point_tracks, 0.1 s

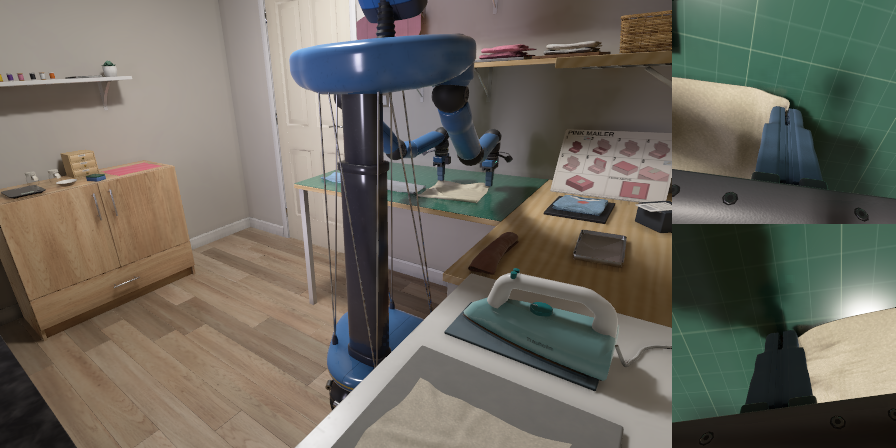R 740 -197 1920, 9 92 39, -60 36 -71, 2. L 544 -239 2059, 9 91 40, 60 -37 71, 2. Base. Camera 1380, -6 -93 -36
0: (489.8, 158.0, 1.873)
1: (488.8, 181.7, 1.928)
2: (487.3, 183.0, 1.912)
10: (440.4, 154.1, 2.011)
11: (440.8, 176.3, 2.067)
12: (439.1, 177.5, 2.051)
base: (0.000, 0.000, 0.000)

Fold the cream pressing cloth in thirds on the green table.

0: (488.9, 155.2, 1.855)
1: (488.5, 178.6, 1.914)
2: (487.0, 180.2, 1.899)
10: (439.3, 151.6, 1.993)
11: (440.3, 173.6, 2.052)
12: (438.7, 174.9, 2.039)
